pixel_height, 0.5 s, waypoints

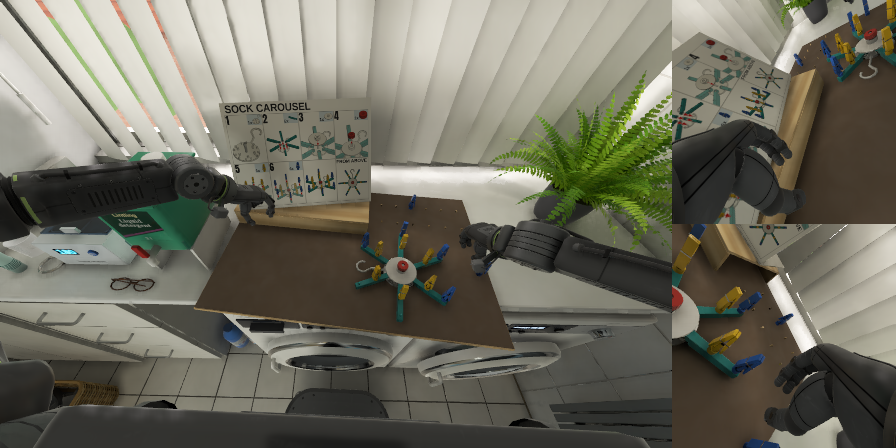R 340 473 318, 23 97 7, -16 -3 99, 25, tips 13 21 104, 20 58 106, 5 58 105, -8 34 56, -18 33 50. L -200 440 402, 0 100 0, -73 0 -68, 36, tips 12 -15 104, 20 -63 105, 6 -64 105, -8 -34 55, -18 -33 50. Base. Head 2 49. Camera 585, 0 76 65, 100 0 0

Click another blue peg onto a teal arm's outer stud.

R494257097497533497501t500499500i500500500m500500500r500500500l500500500 L260216145500500500499t500500500m500500500r500500500l500500499 B500500500
